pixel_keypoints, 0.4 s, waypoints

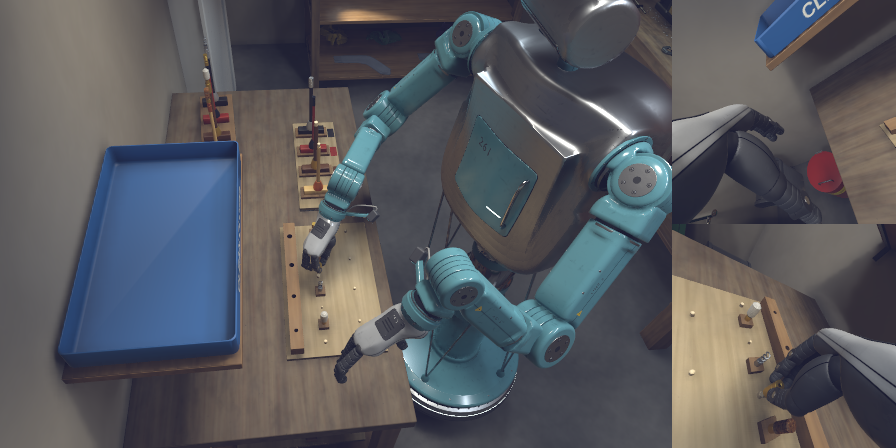R -41 98 1265, -4 63 77, -65 57 -50, 5, tips 16 35 124, 24 55 126, 5 54 125. L 60 223 871, -4 63 77, 90 -31 30, 96, tips 15 12 123, 21 -106 124, 4 -106 125. Base. Camera 1104, 4 -63 -77

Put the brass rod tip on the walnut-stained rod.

R483410476483460477481468479t499511497i498493498m501496497 L542645500 B500500500
